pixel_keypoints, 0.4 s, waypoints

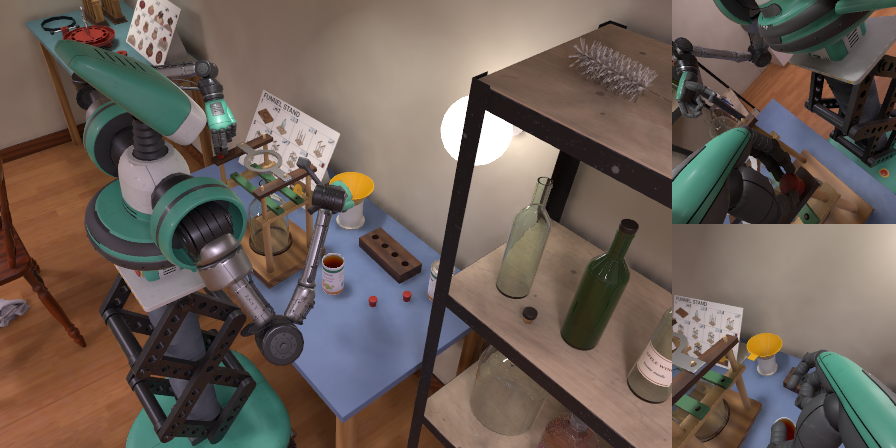R -37 -52 1493, -43 34 84, 68 -48 55, 24, tips 16 20 107, 17 74 108, 6 44 74, -10 40 66, -21 40 60. L -341 -220 1679, -1 75 67, -38 -62 69, 16, tips 15 -32 124, 24 -62 125, 5 -63 125, -10 -43 56, -22 -42 51. Base. Camera 2045, 1 -75 -66

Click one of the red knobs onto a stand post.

R505441500480473502490463499t500500500i500500501m500500500r500500500l500500500 L378337505382388501384394507t502476491i498512495m500512495r500500500l501500500 B500500500
